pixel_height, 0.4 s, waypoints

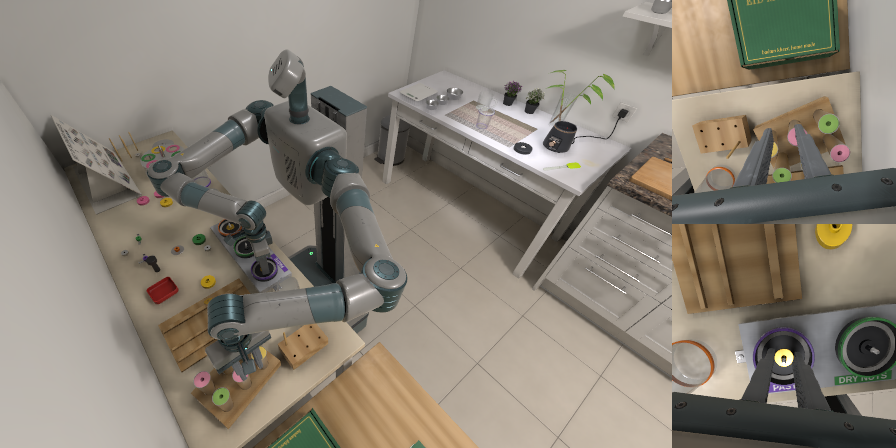R -251 1004 744, 0 100 0, -40 0 92, 28. L -208 871 336, 0 100 0, -78 0 -63, 35. Base. Camera 1048, 0 72 69, 100 0 0

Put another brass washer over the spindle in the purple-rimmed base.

R263265048500500500515 L249367177500500500500 B500500500
